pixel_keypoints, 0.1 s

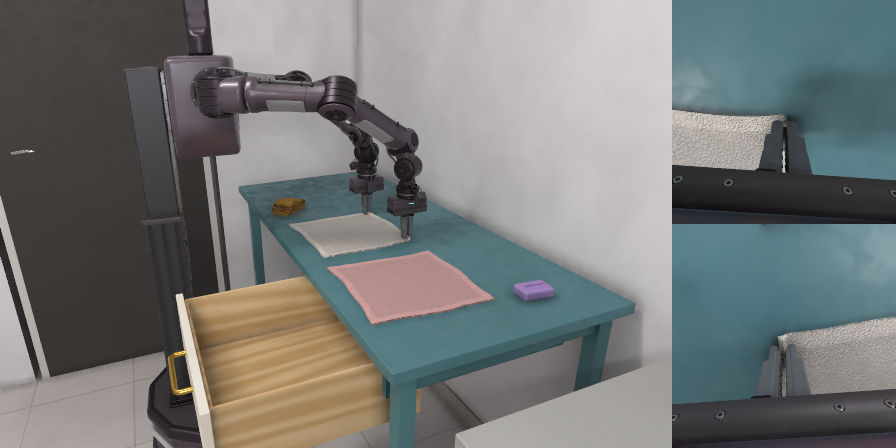R 213 32 1483, 2 94 35, -92 15 -36, 4. L 107 -47 1707, 2 94 35, 92 -16 36, 3. Base. Camera 1383, -3 -94 -35

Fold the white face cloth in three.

R570456498571511497566513500 L529427499530476498528477500 B500500500
